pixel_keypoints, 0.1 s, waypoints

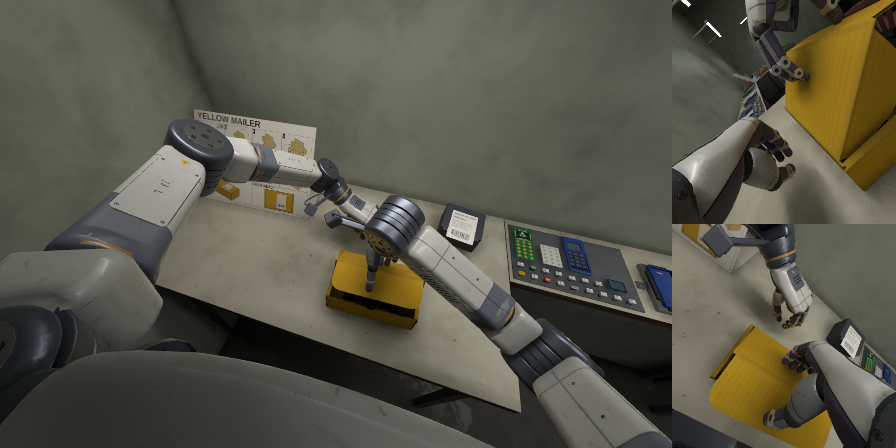R 84 108 591, -10 83 55, 28 -50 82, 76, tips 15 1 125, 21 93 125, 4 93 126, -13 93 122, -27 94 108. L 89 38 758, 23 69 69, -85 -20 48, 10, tips 15 -35 124, 21 -59 126, 4 -59 125, -12 -60 122, -28 -62 110. Head 18 52. Camera 1565, 0 -61 -79

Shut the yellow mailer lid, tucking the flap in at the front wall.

R546505500532590505539552496t499501500i500499500m500499500r500500500l500501500 L531487493532525504544530499t500500500i499501500m500500500r500500500l500500500
